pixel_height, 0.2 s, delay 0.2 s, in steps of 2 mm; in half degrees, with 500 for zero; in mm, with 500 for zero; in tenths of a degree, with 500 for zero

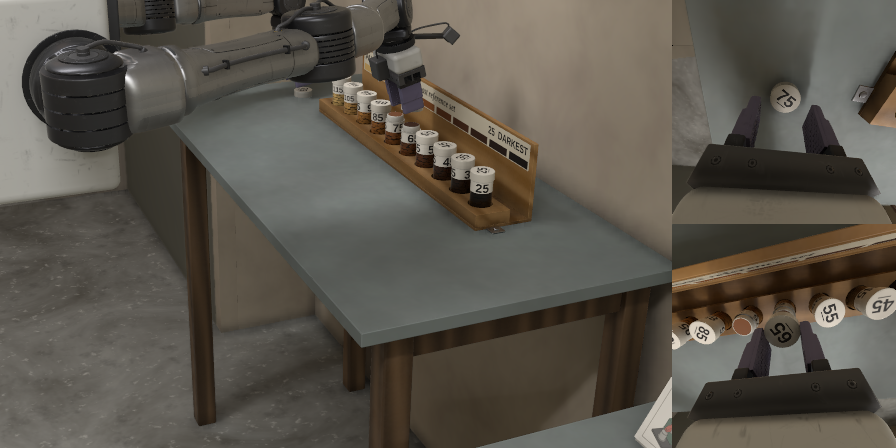R 131 571 1812, 22 97 10, 39 0 -92, 38. L -74 654 2239, 18 98 7, 39 0 -92, 53. Base. Camera 1518, 0 41 91, 100 -1 0

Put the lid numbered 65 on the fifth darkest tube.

R405102471500500500492 L297077430 B500500500
